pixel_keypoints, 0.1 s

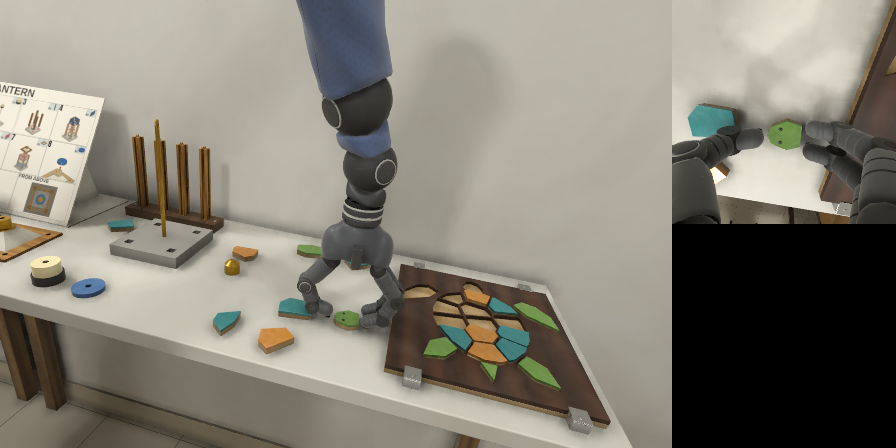R 17 157 649, -12 91 39, 99 14 -2, 47, tips 0 -35 158, 15 34 160, -15 34 160. Base. Camera 409, 11 -91 -39

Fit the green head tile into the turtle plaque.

R519543500494634499525640500t500509500i500496500m500496500 B500500500
